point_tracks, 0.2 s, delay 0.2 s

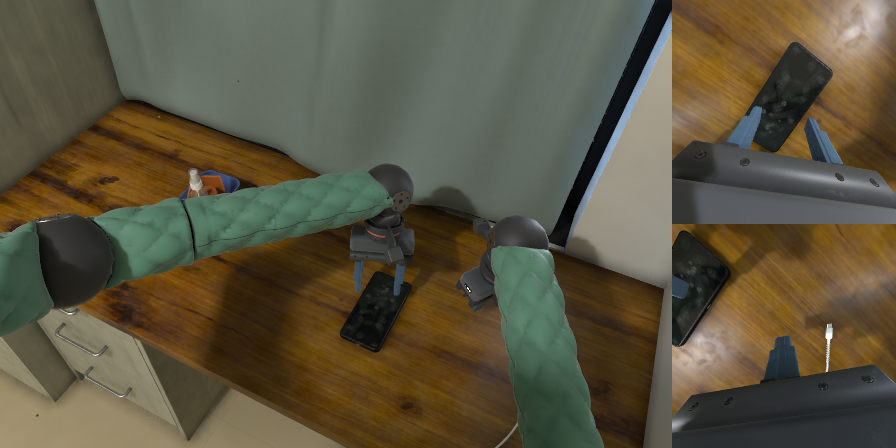R 257 144 1014, -9 55 83, 89 -34 31, 0. L 79 117 1044, -3 83 55, -100 -8 6, 61. Camera 1638, 1 -68 -74
0: (497.1, 270.7, 0.914)
1: (471.0, 304.0, 1.011)
2: (479.8, 299.8, 1.017)
10: (381.9, 232.3, 0.978)
11: (355.3, 283.1, 1.046)
12: (398.4, 286.7, 1.042)

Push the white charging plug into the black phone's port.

0: (514.1, 269.4, 0.922)
1: (480.5, 304.5, 1.016)
2: (502.5, 296.1, 1.029)
10: (383.9, 235.5, 0.974)
11: (344.1, 282.3, 1.048)
12: (410.0, 293.5, 1.033)
